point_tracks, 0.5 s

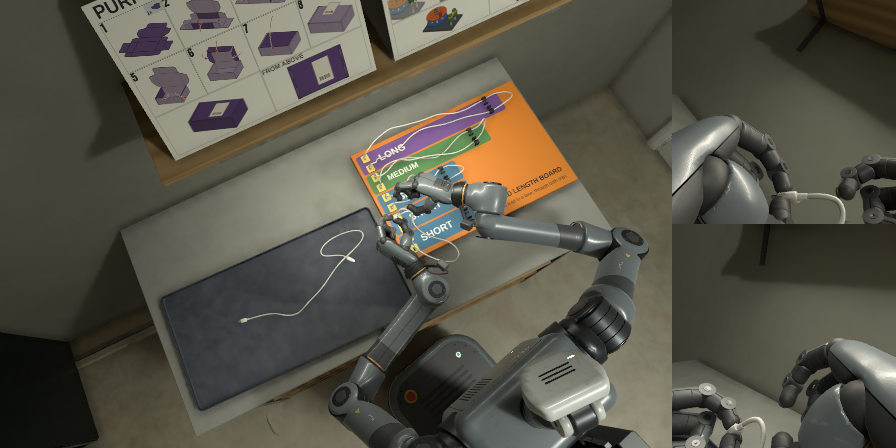R 172 -53 1369, -61 37 70, -68 -70 -21, 10, tips 18 28 107, 26 66 108, 6 44 74, -13 40 66. L 146 -21 1382, 0 -92 39, 99 7 14, 0, tips 17 -39 107, 25 -54 108, 6 -45 63, -14 -43 56. Base. Camera 1508, -5 -29 -96
0: (436.7, 182.3, 1.285)
1: (405.8, 206.4, 1.372)
2: (398.2, 198.0, 1.365)
3: (0.018, 0.028, 0.107)
4: (0.026, 0.066, 0.108)
5: (0.006, 0.044, 0.074)
6: (-0.013, 0.040, 0.066)
10: (393.0, 258.8, 1.336)
11: (395.0, 215.2, 1.383)
12: (387.6, 214.7, 1.381)
13: (0.017, -0.039, 0.107)
14: (0.025, -0.054, 0.108)
15: (0.006, -0.045, 0.063)
16: (-0.014, -0.043, 0.056)
base: (0.000, 0.000, 0.000)

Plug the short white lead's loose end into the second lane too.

0: (430.8, 193.7, 1.282)
1: (400.3, 217.3, 1.369)
2: (392.4, 208.7, 1.362)
3: (0.018, 0.027, 0.107)
4: (0.026, 0.066, 0.109)
5: (0.006, 0.044, 0.075)
6: (-0.013, 0.040, 0.067)
10: (393.0, 258.9, 1.335)
11: (395.0, 215.3, 1.383)
12: (387.5, 214.8, 1.380)
13: (0.019, -0.049, 0.102)
14: (0.024, -0.044, 0.102)
15: (0.006, -0.045, 0.064)
16: (-0.013, -0.043, 0.056)
